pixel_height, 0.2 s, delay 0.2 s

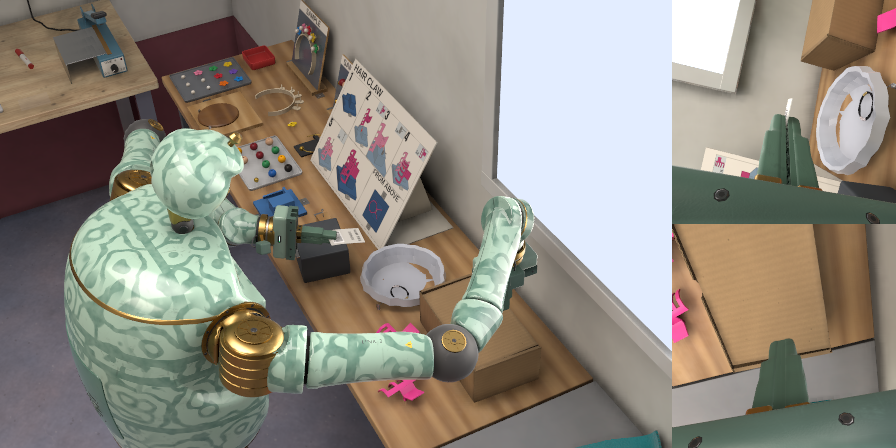R 219 1296 1292, 0 100 1, 93 0 37, 0. L -111 1312 1532, 99 12 -10, -12 99 -4, 0. Base. Camera 1479, -5 64 77, 100 8 0

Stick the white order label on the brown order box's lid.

R502302182500500500501 L371254163498496510499
